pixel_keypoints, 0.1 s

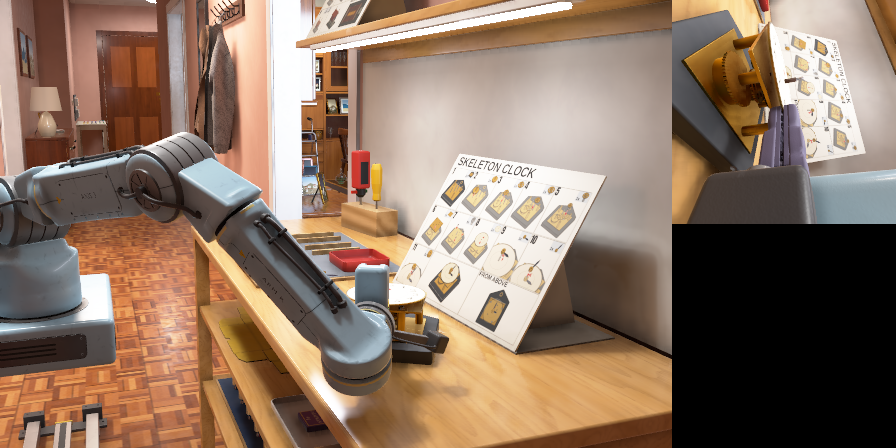R 64 121 1013, 21 -17 96, -1 -98 -18, 1. Base. Camera 387, 0 -98 -19

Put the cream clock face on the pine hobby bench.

R529644498542615498542599499 B500500500
